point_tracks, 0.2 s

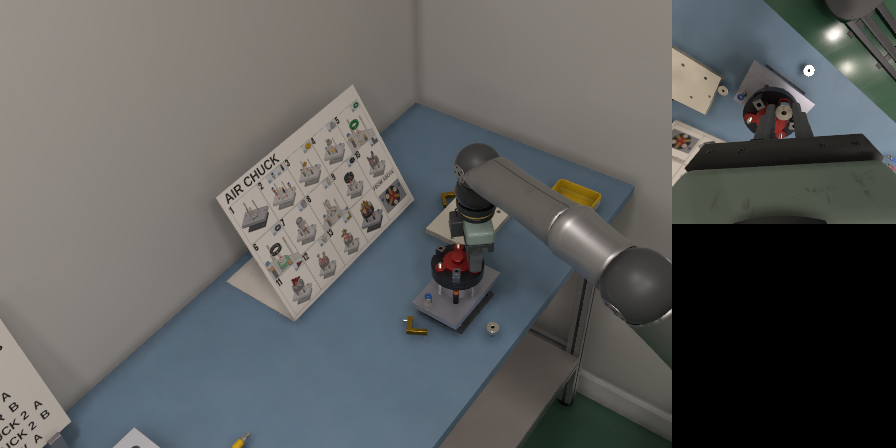R 254 64 1484, 9 71 70, 4 70 -72, 23. Base. Camera 1256, -9 -71 -70
0: (475.1, 210.8, 1.400)
1: (471.3, 249.5, 1.499)
2: (475.1, 266.7, 1.468)
base: (0.000, 0.000, 0.000)

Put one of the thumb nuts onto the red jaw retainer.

0: (475.1, 211.2, 1.401)
1: (475.6, 252.1, 1.495)
2: (470.7, 264.7, 1.474)
